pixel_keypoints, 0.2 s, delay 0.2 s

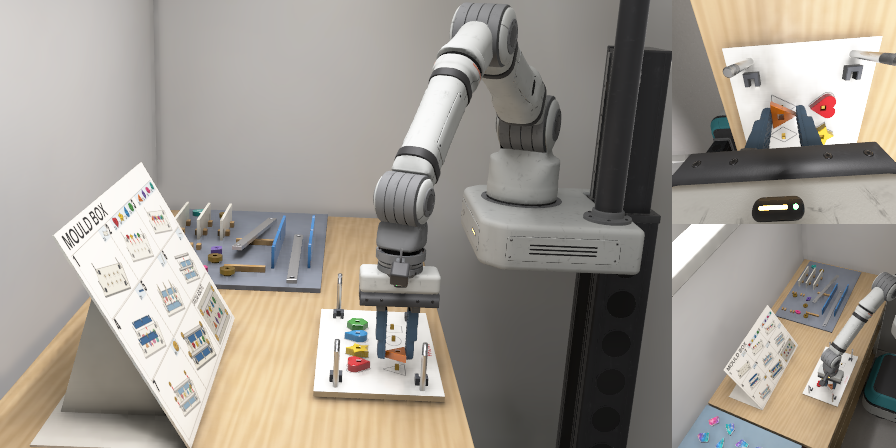R 86 180 1213, -4 96 27, -100 -3 -1, 29. Base. Camera 537, 4 -96 -27

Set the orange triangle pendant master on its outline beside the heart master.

R562573502564690502550690502 B500500500
